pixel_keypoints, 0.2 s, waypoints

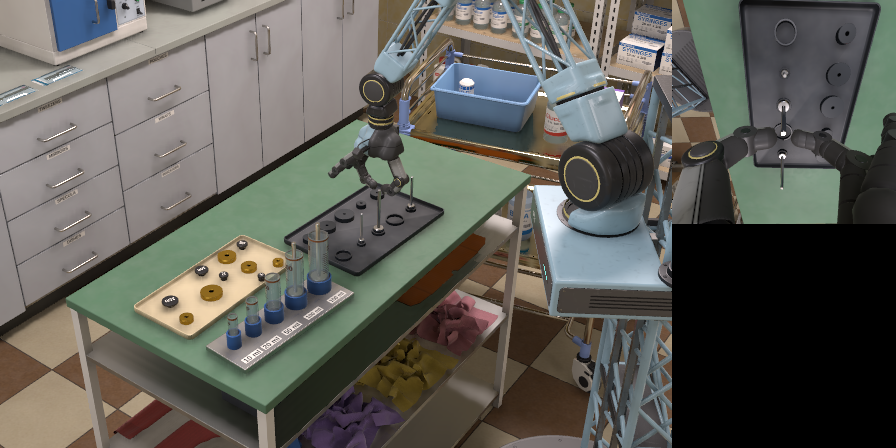R 106 -85 2327, 0 85 53, -76 -35 55, 16, tips 0 -21 158, 30 124 157, 0 19 161, -30 125 157. Camera 1300, 0 -85 -53

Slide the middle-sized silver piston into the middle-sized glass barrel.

R543384501549452500535444502t500500500m500500500r500500500
